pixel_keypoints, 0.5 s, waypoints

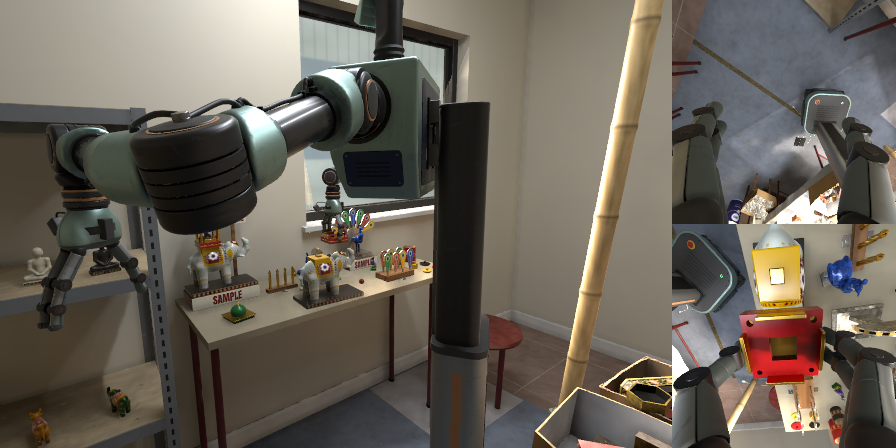R -9 47 1475, 2 99 16, -50 -13 86, 74, tips 0 -46 146, 12 45 147, -12 45 147. L -372 120 586, 2 98 18, 37 -17 91, 126, tips 0 75 145, 12 -74 147, -12 -74 147. Base. Camera 550, -2 -98 -17

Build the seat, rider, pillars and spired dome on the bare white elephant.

R496471498502519503492514494t500525496i500481498m500479498 L254502495305590495215641494 B499500500
